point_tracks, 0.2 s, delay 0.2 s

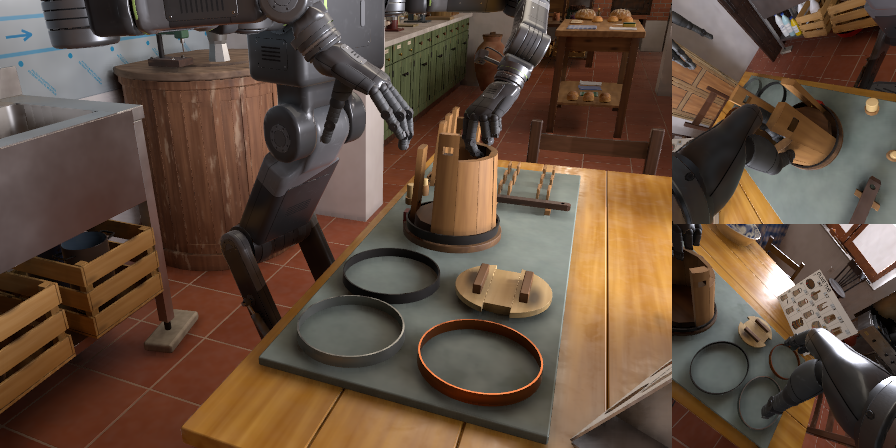R 43 -129 829, 2 91 41, 98 7 -20, 96, tips 15 -12 123, 21 106 124, 4 106 125, -13 107 122, -28 104 102. L 299 -154 1153, 7 91 42, 83 -29 48, 9, tips 16 -34 124, 24 -58 125, 6 -58 125, -10 -43 56, -22 -42 51. Base. Camera 1315, -2 -91 -41
0: (363.4, 52.4, 0.779)
1: (325.6, 134.7, 0.840)
2: (402.7, 137.4, 0.817)
3: (0.015, -0.012, 0.123)
4: (0.021, 0.106, 0.124)
5: (0.004, 0.106, 0.125)
6: (-0.013, 0.107, 0.122)
7: (-0.028, 0.104, 0.102)
10: (481.9, 90.5, 1.103)
11: (484.6, 147.2, 1.160)
12: (474.7, 150.4, 1.146)
13: (0.016, -0.034, 0.124)
14: (0.024, -0.058, 0.125)
15: (0.006, -0.058, 0.125)
16: (-0.010, -0.043, 0.056)
17: (-0.022, -0.042, 0.051)
base: (0.000, 0.000, 0.000)

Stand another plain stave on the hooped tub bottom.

0: (363.5, 52.4, 0.780)
1: (325.7, 134.7, 0.841)
2: (402.8, 137.4, 0.818)
10: (481.8, 91.3, 1.104)
11: (484.7, 147.7, 1.162)
12: (474.3, 151.1, 1.148)
13: (0.016, -0.033, 0.124)
14: (0.024, -0.059, 0.125)
15: (0.006, -0.059, 0.125)
16: (-0.010, -0.042, 0.056)
